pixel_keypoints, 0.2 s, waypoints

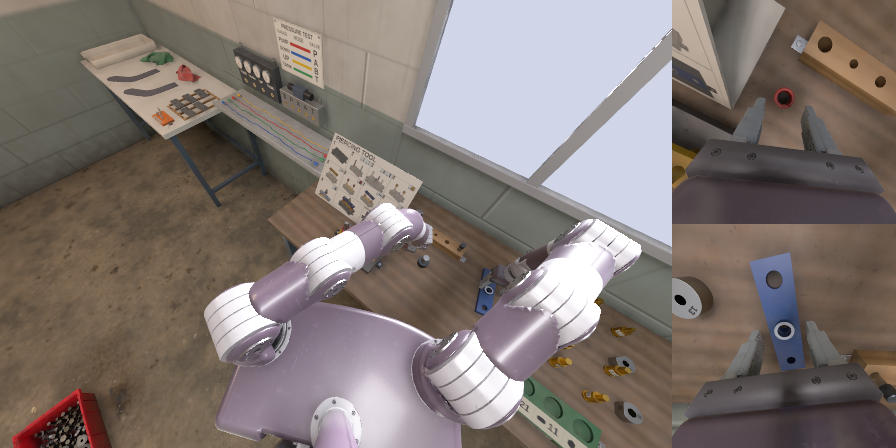R 562 232 860, 0 55 84, -88 -39 25, 60. L 294 71 947, 16 17 97, 93 32 -21, 52. Base. Camera 898, 0 -55 -84

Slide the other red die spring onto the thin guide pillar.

R675577500666602500643587500 L577520534582530529562520531 B500500500
